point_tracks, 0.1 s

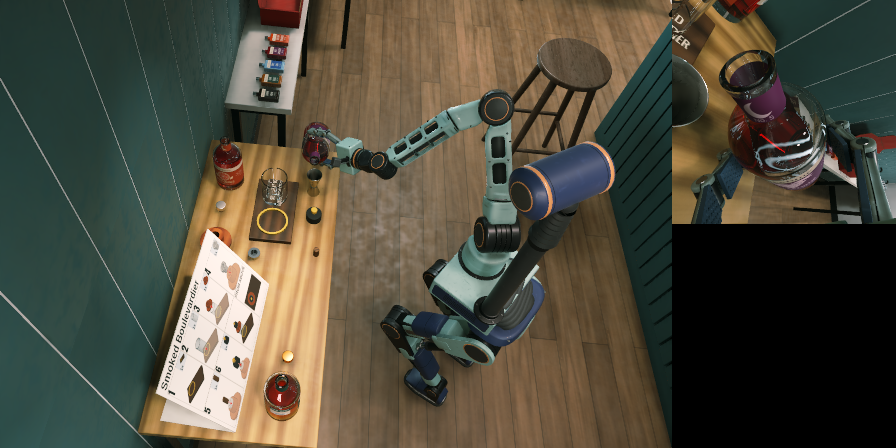R -64 -254 1806, -72 -30 62, -15 -82 -56, 87. Base. Camera 2330, 7 -54 -84
0: (342.2, 152.8, 1.731)
1: (317.8, 159.3, 1.836)
2: (312.3, 129.7, 1.776)
base: (0.000, 0.000, 0.000)

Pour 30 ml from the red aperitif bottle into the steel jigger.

0: (342.5, 153.9, 1.732)
1: (318.2, 158.3, 1.835)
2: (312.4, 132.0, 1.777)
